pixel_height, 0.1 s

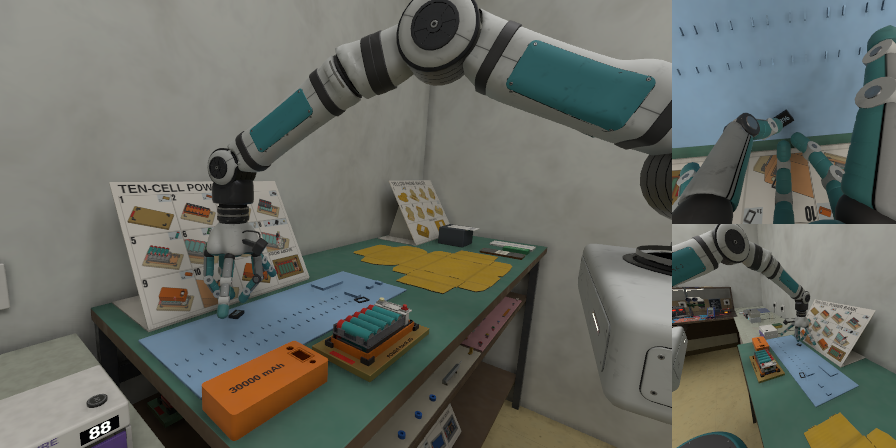R -195 255 631, 0 100 -1, -98 0 18, 17, tips 0 -17 147, 113 -37 129, 10 13 147, -10 13 147, -113 -37 129. Base. Camera 305, 1 16 99, 100 -3 0

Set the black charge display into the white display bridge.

R233297043500501500501t500500500i500500500m500500500r500500500l500500500 B500500500
